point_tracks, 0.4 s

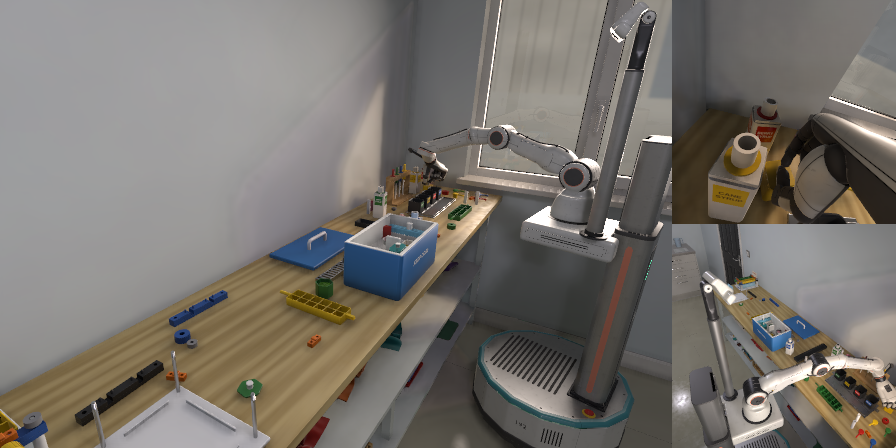R 531 -228 2383, -10 81 58, 76 -31 57, 0, tips 24 53 154, 26 80 157, 9 64 89, -15 61 80, -32 60 72. Base. Camera 666, 2 -94 -35
0: (432.7, 164.6, 2.314)
1: (426.5, 183.7, 2.378)
2: (428.7, 182.8, 2.389)
3: (0.024, 0.053, 0.154)
4: (0.026, 0.080, 0.157)
5: (0.009, 0.064, 0.089)
6: (-0.015, 0.061, 0.080)
7: (-0.032, 0.060, 0.072)
base: (0.000, 0.000, 0.000)

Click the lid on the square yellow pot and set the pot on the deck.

0: (434.4, 168.5, 2.322)
1: (426.3, 187.1, 2.383)
2: (428.5, 186.5, 2.395)
3: (0.027, 0.070, 0.146)
4: (0.029, 0.064, 0.148)
5: (0.009, 0.063, 0.089)
6: (-0.015, 0.062, 0.079)
7: (-0.031, 0.060, 0.072)
